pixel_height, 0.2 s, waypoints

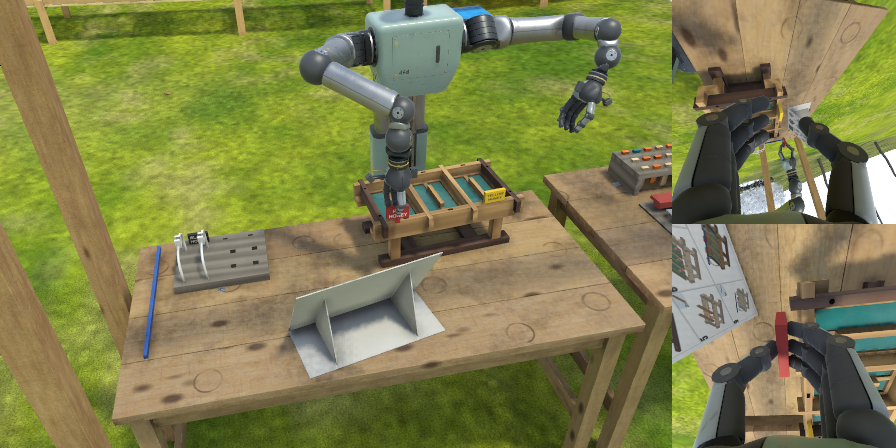R 129 986 1427, -1 100 0, -21 0 98, 6, tips 0 -14 144, 23 11 146, 0 10 147, -23 9 146. L 710 869 1669, -44 82 -38, 26 -29 -92, 34, tips 0 27 145, 23 -25 147, 0 -25 147, -23 -25 147. Base. Camera 1251, -3 59 81, 100 6 0

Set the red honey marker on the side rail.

R414199275500499500494t500527485i500485493m500481491r500484492 L572125383500500500501t500500500i500501500m500501500r500501500
